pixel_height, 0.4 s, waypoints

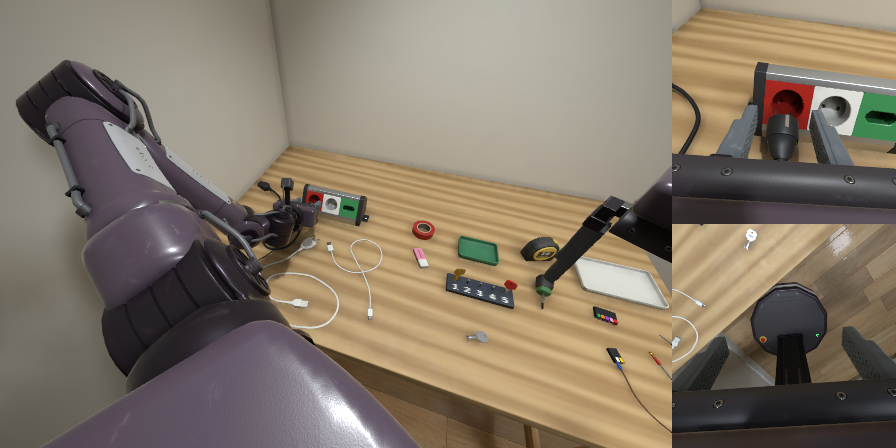R 259 223 110, 0 100 0, 59 0 -81, 110. L -82 513 599, 24 41 88, 97 0 -26, 50. Camera 585, 0 71 71, 100 0 0

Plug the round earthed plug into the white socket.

R630314361 L308206058502500499500
